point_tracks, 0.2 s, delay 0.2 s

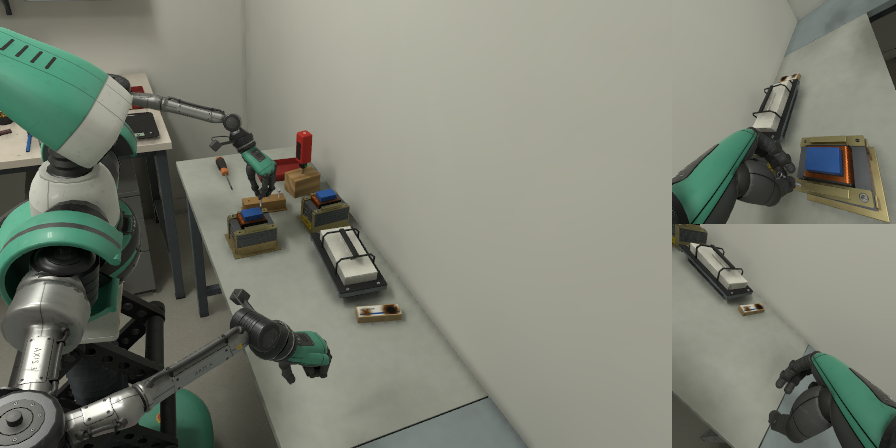R -65 285 979, -9 80 60, 84 -27 48, 30, tips 15 25 124, 24 69 126, 6 70 125, -10 40 66, -22 39 59. L -228 -92 1531, -8 80 59, -87 -35 36, 1, tips 15 -38 124, 24 -55 125, 7 -55 125, -10 -40 65, -21 -39 59. Base. Camera 1005, 8 -80 -59
0: (304.2, 329.5, 0.907)
1: (289.6, 377.1, 0.967)
2: (312.2, 366.6, 0.990)
3: (0.015, 0.025, 0.124)
4: (0.024, 0.069, 0.126)
5: (0.006, 0.070, 0.125)
6: (-0.010, 0.040, 0.066)
7: (-0.022, 0.039, 0.059)
10: (258.6, 157.3, 1.459)
11: (256.1, 191.2, 1.535)
12: (261.9, 193.6, 1.527)
13: (0.015, -0.038, 0.124)
14: (0.024, -0.055, 0.125)
15: (0.007, -0.055, 0.125)
16: (-0.010, -0.040, 0.065)
17: (-0.021, -0.039, 0.059)
base: (0.000, 0.000, 0.000)

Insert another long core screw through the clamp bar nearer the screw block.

0: (304.3, 329.6, 0.907)
1: (289.6, 377.2, 0.967)
2: (312.2, 366.7, 0.990)
3: (0.015, 0.025, 0.125)
5: (0.006, 0.069, 0.125)
10: (258.1, 157.7, 1.458)
11: (255.7, 191.7, 1.533)
12: (261.3, 194.0, 1.526)
13: (0.015, -0.039, 0.124)
14: (0.024, -0.054, 0.125)
15: (0.006, -0.055, 0.125)
